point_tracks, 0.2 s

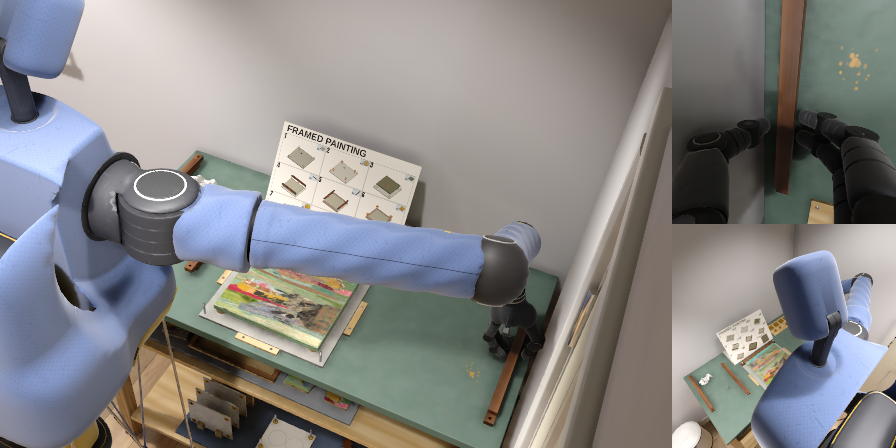R 446 314 1898, 16 78 61, -89 -16 43, 35, tips 0 -30 177, 15 28 178, -15 28 178. Base. Camera 1571, 5 -72 -70
0: (512.3, 314.8, 1.825)
1: (524.2, 351.1, 1.886)
2: (502.3, 346.1, 1.910)
3: (0.000, -0.030, 0.177)
4: (0.015, 0.028, 0.178)
5: (-0.015, 0.028, 0.178)
base: (0.000, 0.000, 0.000)

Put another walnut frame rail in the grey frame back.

0: (511.4, 318.6, 1.835)
1: (523.5, 354.5, 1.896)
2: (501.7, 349.4, 1.920)
